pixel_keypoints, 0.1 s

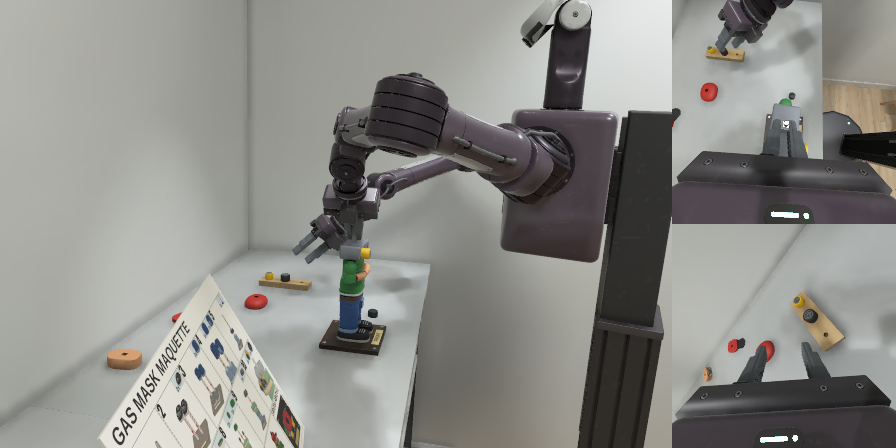R -88 83 1516, -76 63 16, 52 43 74, 49. L 40 20 1206, 9 68 73, 98 8 -19, 9. Base. Camera 536, 3 -97 -22

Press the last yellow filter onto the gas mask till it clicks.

R488502512452541513464546519 L514453500522513501514511500 B500500500
